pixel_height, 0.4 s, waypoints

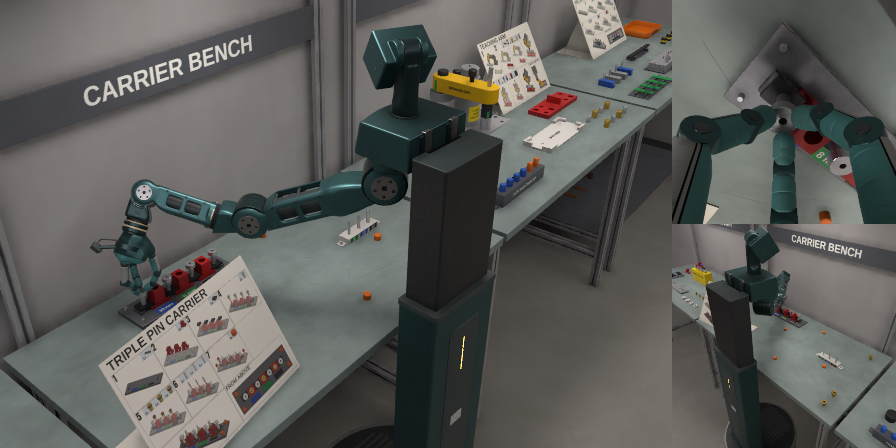R -505 1088 1498, 0 100 0, 46 0 89, 14, tips 0 -16 153, 14 8 153, -13 7 152. Base. Camera 1174, -1 52 85, 100 1 0

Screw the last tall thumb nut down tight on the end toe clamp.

R140287081501588500499t500500500i499500499m500501500 B500500500
